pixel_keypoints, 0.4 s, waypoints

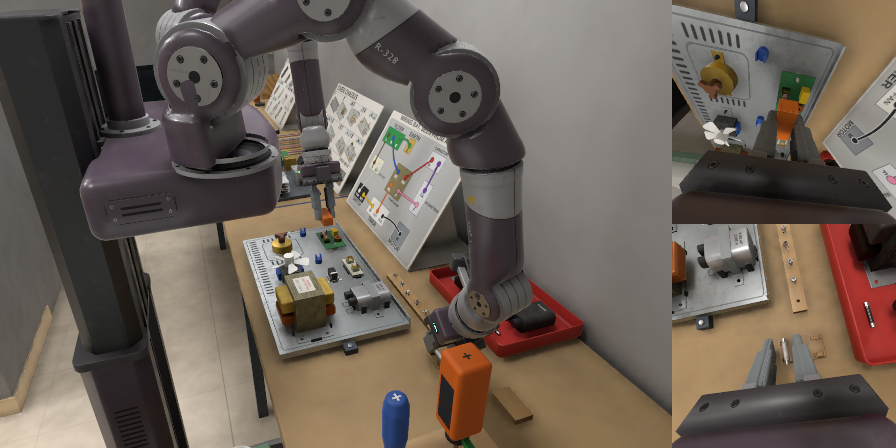R 177 200 808, -16 49 86, 95 -15 26, 26. L -27 -24 1139, 13 98 13, 95 -16 27, 22. Base. Camera 568, -3 -89 -45

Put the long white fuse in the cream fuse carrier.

R627650508590686509610678506 L481410500492483497484485502 B500500500
